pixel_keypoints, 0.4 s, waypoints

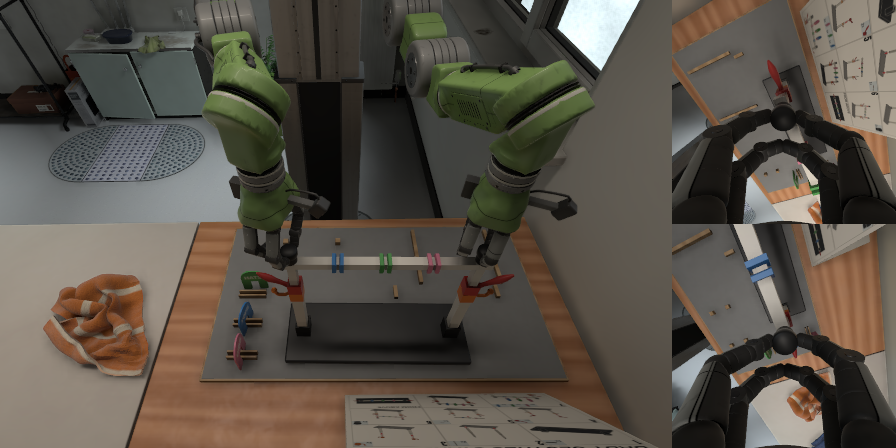R -92 38 588, 2 65 76, -33 72 -61, 20, tips 18 -17 146, 18 20 146, -18 5 141, -18 -5 141. L 224 39 581, 1 65 76, -41 70 -59, 20, tips 18 17 146, 18 -19 146, -18 -5 141, -18 4 141. Base. Camera 786, -2 -66 -75

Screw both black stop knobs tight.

R434451508450522497439537516t500532482i499453468m500471480r500530479 L663455500637544508639526493t500468481i500546470m500531478r500469478 B500500500
